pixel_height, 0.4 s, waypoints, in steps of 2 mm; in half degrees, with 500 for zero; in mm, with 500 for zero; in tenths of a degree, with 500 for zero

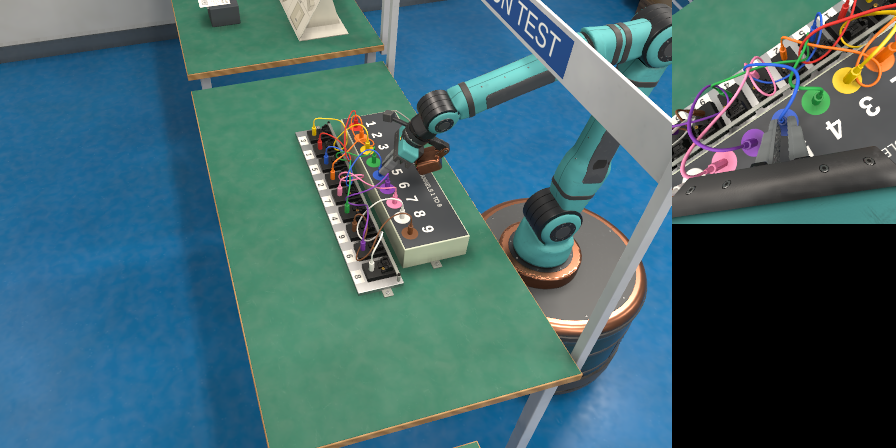R 127 1067 1227, -52 85 6, 10 0 99, 12. Base. Camera 1962, 0 72 69, 100 0 0

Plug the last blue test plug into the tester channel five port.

R384167448500500500512 B500500500
